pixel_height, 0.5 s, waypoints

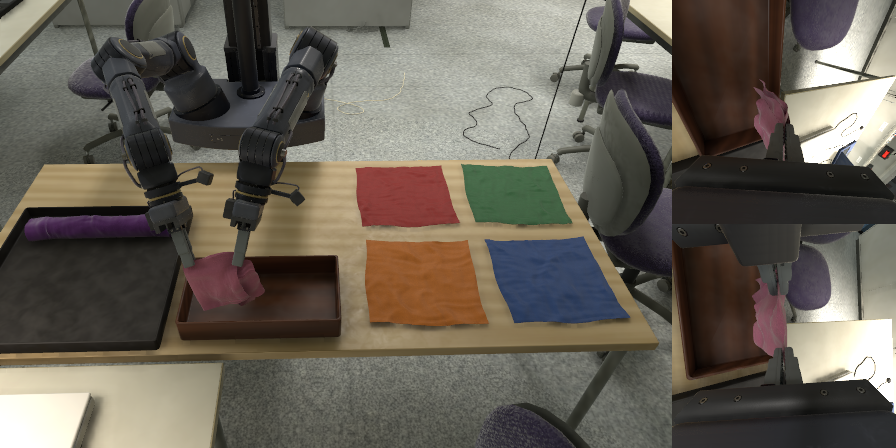R -280 745 715, 29 82 -49, 4 -52 -85, 3. L -183 745 719, -22 83 -51, 3 -52 -85, 3. Base. Camera 927, 1 67 74, 100 -1 0

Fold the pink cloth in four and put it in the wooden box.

R189281141497500500502 L239280140498500500499
